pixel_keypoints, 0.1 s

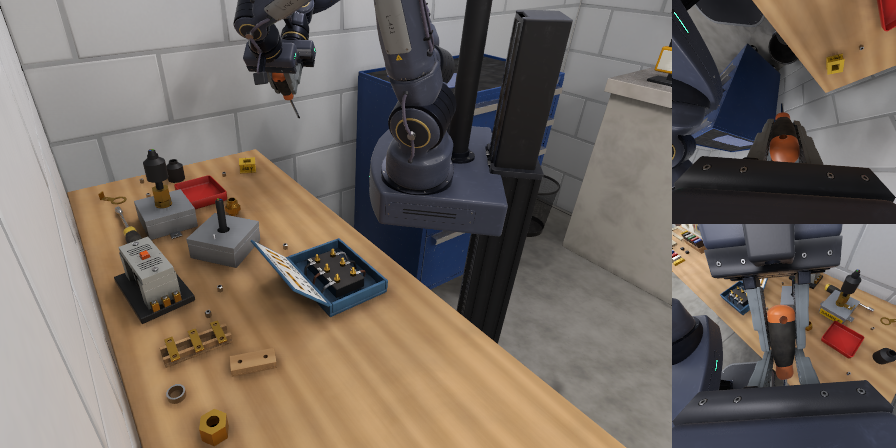R -123 -335 1123, -14 97 -21, -98 -10 17, 31. L -128 -338 1096, 14 29 95, -98 -10 18, 34. Base. Camera 1425, 0 -85 -53

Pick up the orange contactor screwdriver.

R457232500465298498434295502 L432240500442288498450289503 B500500500
